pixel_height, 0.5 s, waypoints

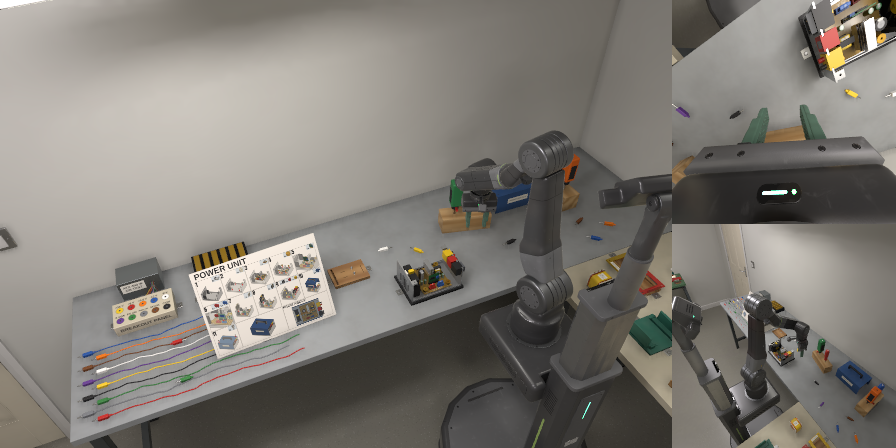R 394 1288 1376, -1 100 0, -100 -1 5, 45. Base. Camera 1470, -5 67 74, 100 8 0

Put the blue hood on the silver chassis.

R496182223500568499500 B500500500
